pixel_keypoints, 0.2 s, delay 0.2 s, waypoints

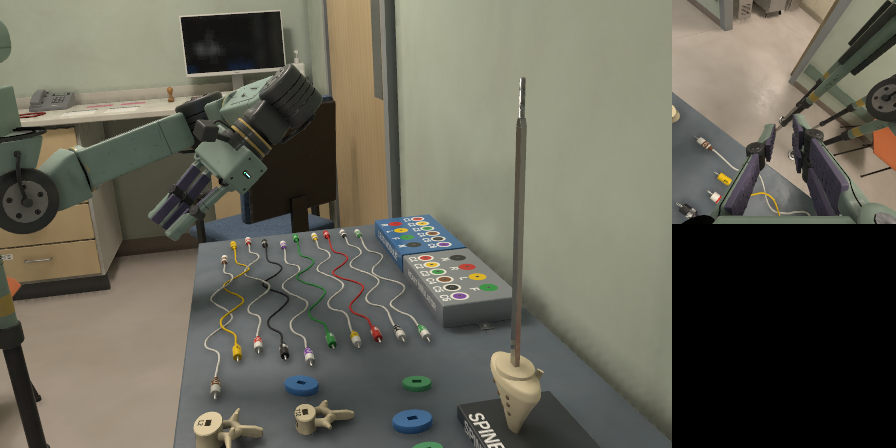R -232 -4 889, -68 73 -4, -62 -55 56, 21. Base. Camera 1221, -6 -95 -30

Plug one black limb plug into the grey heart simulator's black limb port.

R414429522353516502338486495 B500500500
